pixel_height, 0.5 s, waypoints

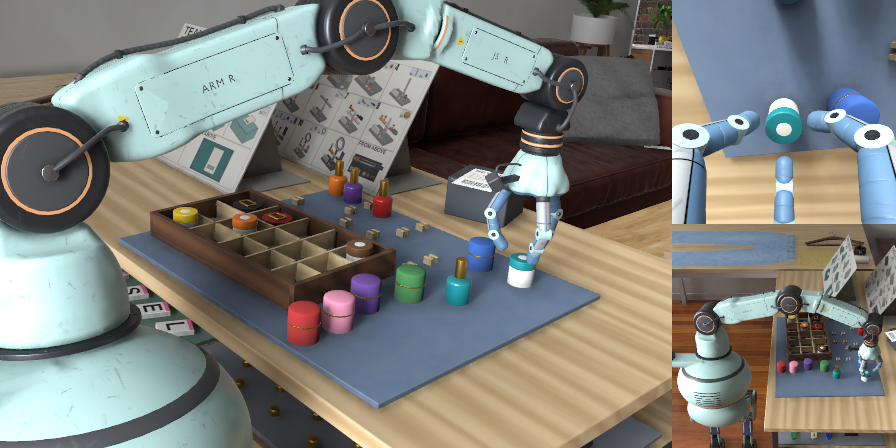R 314 448 1123, 0 100 1, -11 -1 99, 50, tips 0 -34 147, 29 16 147, -29 17 146. Base. Camera 518, 2 36 93, 100 -6 0

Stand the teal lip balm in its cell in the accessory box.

R523253055499499500482t500510500i492495500m506496500 B500500500
